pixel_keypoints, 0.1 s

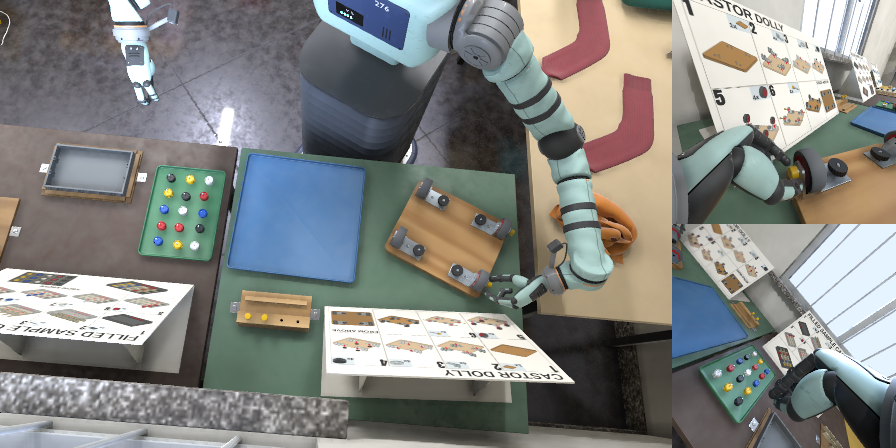R -384 -265 969, -6 48 88, 7 88 -47, 0, tips 9 36 102, 19 38 104, 2 42 106. L 353 142 1052, -71 -14 69, 47 -82 31, 12, tips 13 -22 104, 13 -57 106, 5 -37 59. Base. Camera 1065, 6 -32 -94

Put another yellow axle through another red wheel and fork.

Rt500500500i500499500m501499499 L715613478664581481658603479t500502500i500500500m500500501 B500500500
